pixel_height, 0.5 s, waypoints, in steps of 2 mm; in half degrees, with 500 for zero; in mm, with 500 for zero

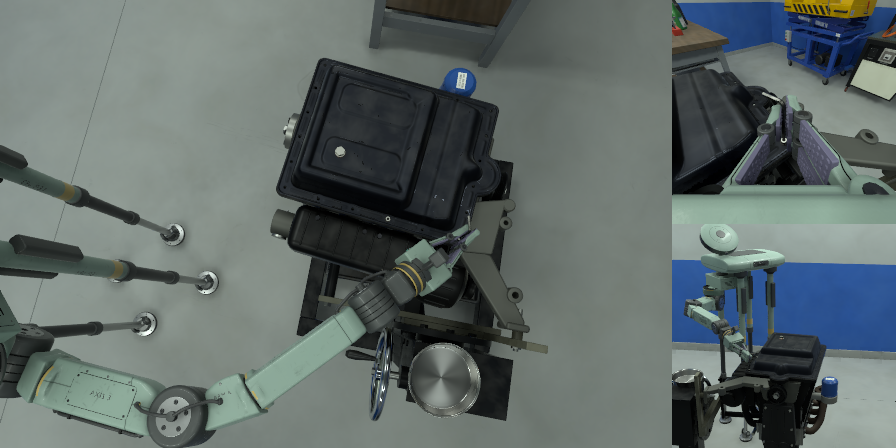R 250 870 127, 76 34 55, 59 -1 -81, 4. Camera 1885, 0 99 17, 100 0 0

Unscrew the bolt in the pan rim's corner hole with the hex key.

R465235509501477500496
